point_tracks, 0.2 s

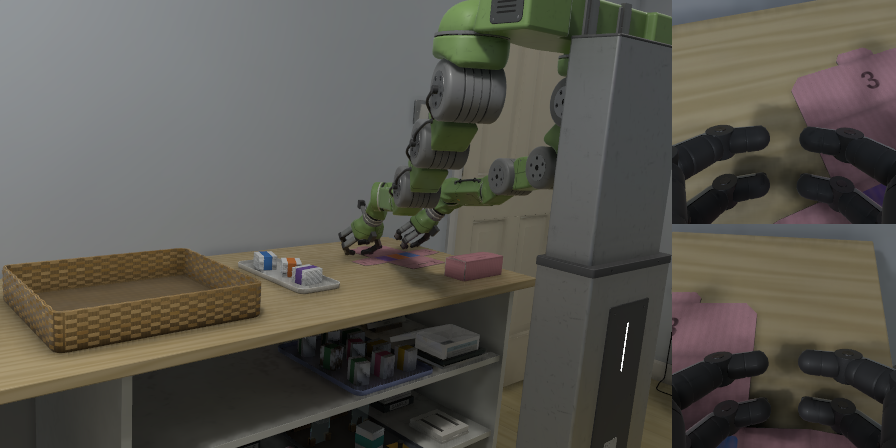R 223 63 2112, -53 62 58, 69 -8 72, 19, tips 18 -17 131, 18 17 131, -18 17 131, -18 -17 131. L 59 77 1962, -30 61 74, 92 -1 38, 19, tips 18 17 131, 18 -17 130, -18 -17 130, -18 17 130. Base. Camera 1242, 6 -98 -18
0: (425.9, 219.3, 2.043)
1: (399.8, 243.0, 2.098)
2: (407.0, 241.7, 2.126)
3: (0.018, -0.017, 0.131)
4: (0.018, 0.017, 0.131)
5: (-0.018, 0.017, 0.131)
6: (-0.018, -0.017, 0.131)
10: (367.7, 224.6, 1.873)
11: (360.2, 248.3, 1.969)
12: (348.6, 248.7, 1.954)
13: (0.018, 0.017, 0.131)
14: (0.018, -0.017, 0.130)
15: (-0.018, -0.017, 0.130)
16: (-0.018, 0.017, 0.130)
base: (0.000, 0.000, 0.000)

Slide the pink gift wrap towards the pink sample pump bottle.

0: (426.0, 220.5, 2.043)
1: (399.9, 244.0, 2.099)
2: (407.2, 242.7, 2.126)
4: (0.018, 0.018, 0.131)
5: (-0.018, 0.018, 0.131)
6: (-0.018, -0.018, 0.131)
10: (367.5, 226.2, 1.873)
11: (360.1, 249.8, 1.969)
12: (348.5, 250.1, 1.954)
13: (0.018, 0.017, 0.130)
14: (0.018, -0.017, 0.131)
15: (-0.018, -0.017, 0.131)
16: (-0.018, 0.017, 0.131)
